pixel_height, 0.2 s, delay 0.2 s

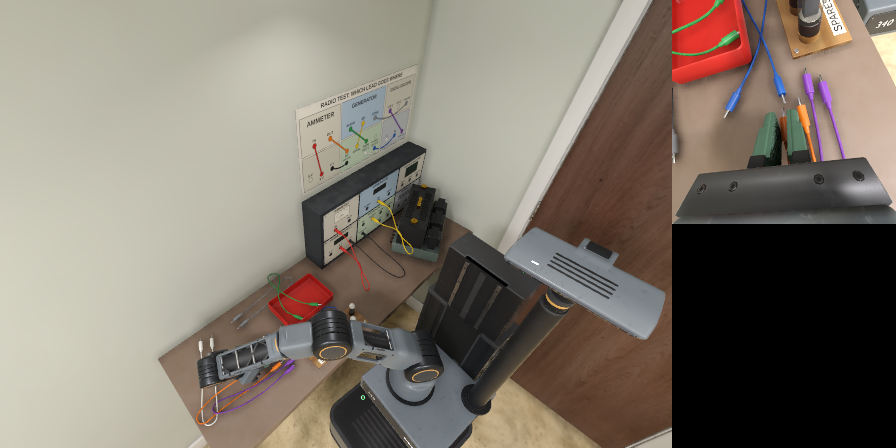R -209 997 455, 59 66 47, 62 1 -79, 11. Base. Camera 1039, 1 68 73, 100 -1 0

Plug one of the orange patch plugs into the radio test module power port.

R260360080482540517489 B500500500
